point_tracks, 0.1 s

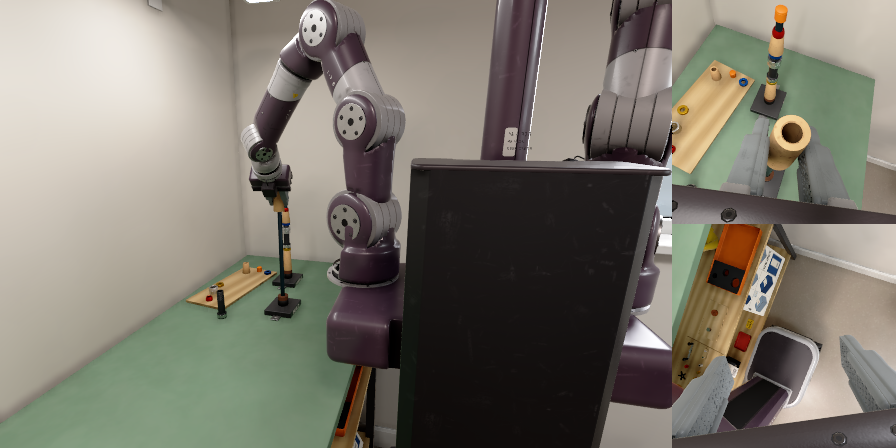R 472 25 769, -30 79 53, 93 11 35, 94. L -154 -67 954, 5 48 88, 100 2 -6, 27. Base. Camera 504, 0 -97 -25
0: (590.1, 187.7, 0.705)
1: (533.1, 231.5, 0.749)
2: (570.6, 237.0, 0.789)
10: (268.3, 171.3, 0.849)
11: (286.5, 198.3, 0.953)
12: (269.1, 198.1, 0.956)
base: (0.000, 0.000, 0.000)

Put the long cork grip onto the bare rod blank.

0: (590.2, 187.7, 0.705)
1: (533.2, 231.6, 0.749)
2: (570.6, 237.0, 0.789)
10: (268.9, 174.5, 0.855)
11: (285.1, 200.9, 0.959)
12: (271.5, 200.7, 0.961)
